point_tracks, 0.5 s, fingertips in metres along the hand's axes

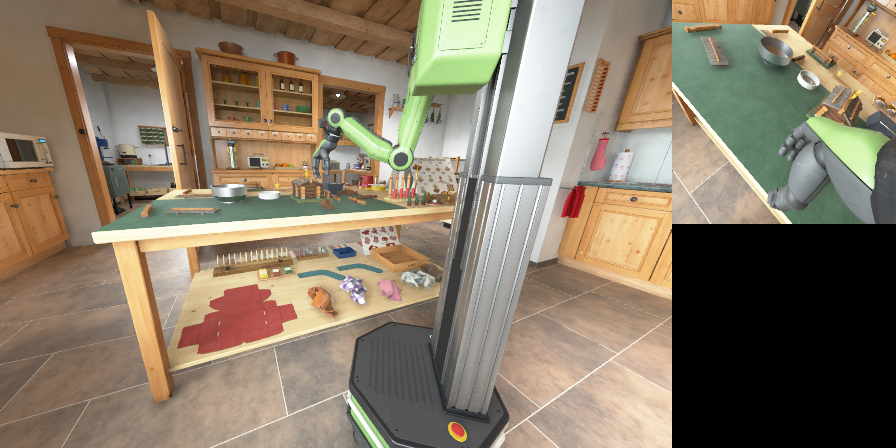R -57 -208 934, 7 100 3, -63 3 78, 50, tips 15 15 124, 23 79 126, 6 79 125, -10 40 66. Base. Camera 988, 2 -96 -27
0: (319.3, 144.2, 0.931)
1: (326.4, 171.4, 0.907)
2: (316.7, 174.7, 0.961)
3 thumb: (0.015, 0.015, 0.124)
4 index: (0.023, 0.079, 0.126)
5 middle: (0.006, 0.079, 0.125)
6 ring: (-0.010, 0.040, 0.066)
base: (0.000, 0.000, 0.000)

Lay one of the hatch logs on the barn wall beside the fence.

0: (325.8, 153.8, 0.990)
1: (328.7, 179.2, 0.955)
2: (324.6, 182.4, 1.021)
3 thumb: (0.015, 0.014, 0.124)
4 index: (0.023, 0.079, 0.125)
